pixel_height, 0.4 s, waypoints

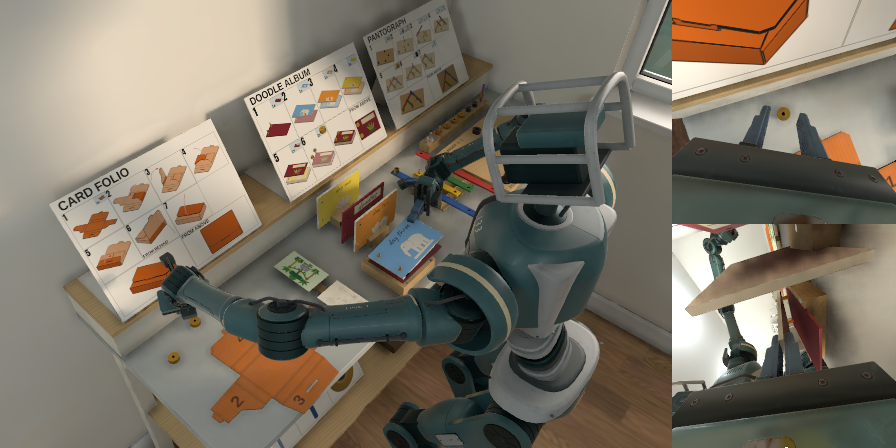R 211 1080 1141, -44 15 -88, 10 99 11, 5. L -338 1079 844, -15 89 43, 95 1 33, 38. Base. Camera 1156, 0 69 72, 100 -1 0

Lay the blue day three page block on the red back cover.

R410223062500500500495 L188306077
